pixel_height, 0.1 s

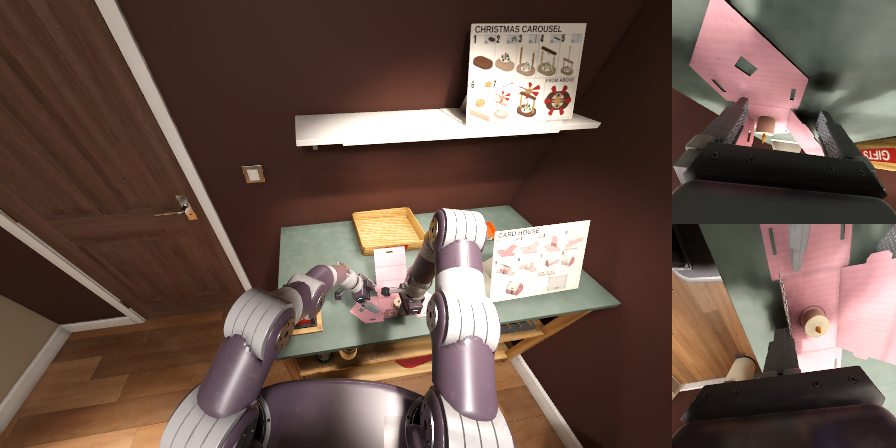R 252 804 390, 0 100 1, -12 -1 99, 0. L 158 841 463, 65 76 0, 0 0 100, 94. Base. Camera 863, 0 68 73, 100 0 0

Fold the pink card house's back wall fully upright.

R402312048499500500500 L375300022500500500500 B500500500
